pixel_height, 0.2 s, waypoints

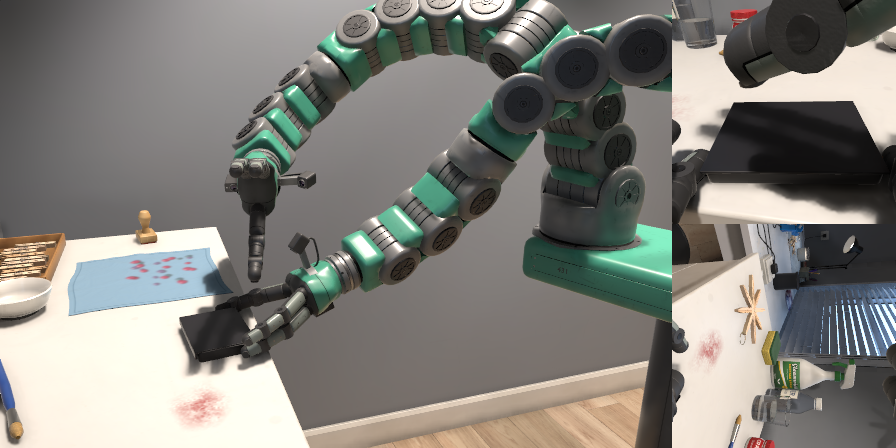R -109 206 702, 4 22 -97, 0 -97 -22, 126, tips 0 -75 146, 12 74 147, -12 74 147. L -131 352 709, -85 29 -43, -43 8 90, 122, tips 0 74 146, 12 -74 147, -12 -56 151. Camera 369, 0 28 96, 100 1 0

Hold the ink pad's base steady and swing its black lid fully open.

R248221163500500500500i500500500m500500500 L238323017500500500499t500499501m500503500
